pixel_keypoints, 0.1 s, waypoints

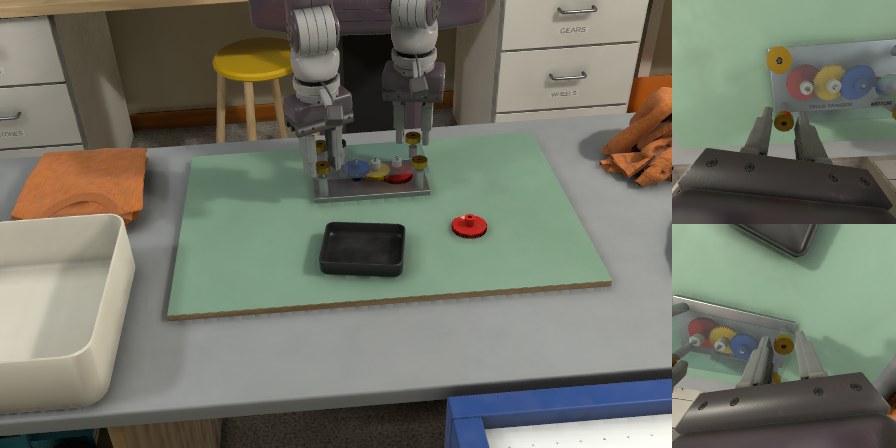R -22 -96 1234, 5 80 60, -88 31 -35, 32. L 129 -149 1295, 5 80 60, -98 -7 18, 32. Base. Camera 1493, -5 -80 -59

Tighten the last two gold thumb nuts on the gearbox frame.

R481306499498398502472416496 L576266500558366496592364503 B500500500
